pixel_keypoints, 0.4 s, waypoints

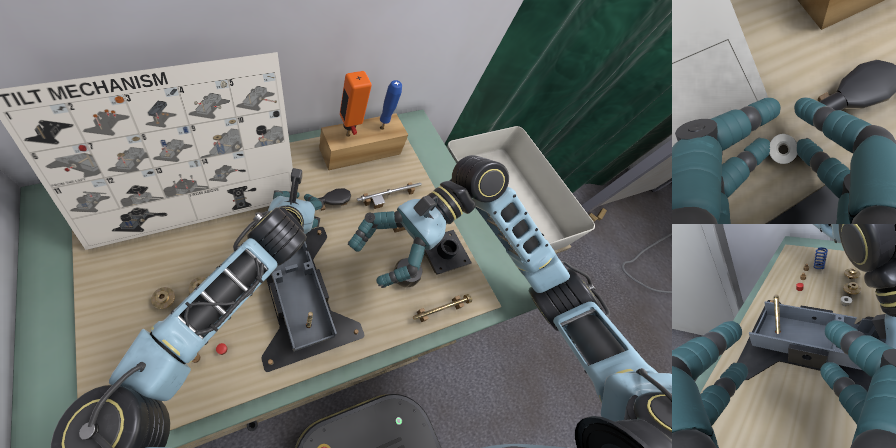R 59 61 594, -79 61 6, -56 -75 34, 59, tips 19 -38 131, 19 37 131, -19 38 131, -19 -38 131. L -78 -41 757, 5 -27 96, 98 21 1, 9, tips 19 15 130, 19 -10 129, -19 -18 131, -19 17 131. Base. Camera 692, 11 -47 -87

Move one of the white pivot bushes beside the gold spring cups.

R592487500550584498519524501t500500500i500500500m500500500r500499500 L452483471468464476457461476t500500500i500500500m500507498r500493498 B500500500
